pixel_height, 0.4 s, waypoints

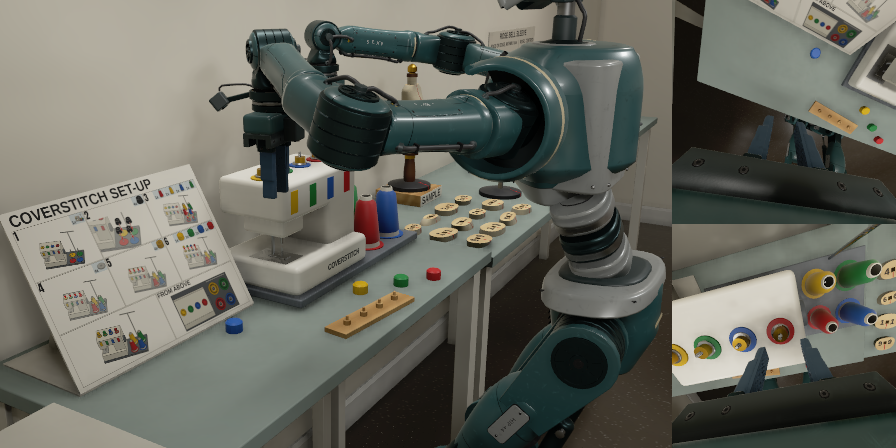R -30 307 1626, -1 100 1, 53 0 85, 46. L -94 300 1163, 1 100 1, 38 -1 92, 30. Base. Camera 599, 0 30 96, 100 0 0

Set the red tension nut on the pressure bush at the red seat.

R358144278500500500500 L275186299 B500500500
